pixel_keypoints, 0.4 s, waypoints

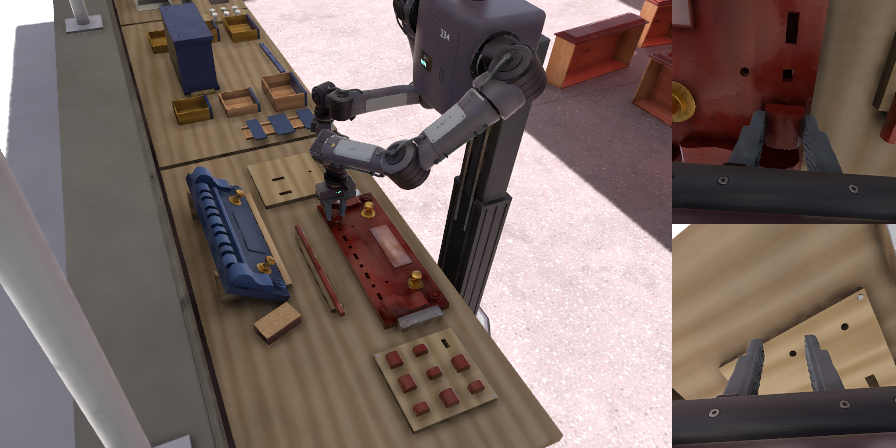R -36 -248 1785, -1 73 68, -7 68 -73, 37. L -2 -30 1624, -1 73 68, -93 25 -28, 33. Base. Camera 1137, 1 -73 -68

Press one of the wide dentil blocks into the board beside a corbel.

R488342500 L499440502495487505501485499 B500500500
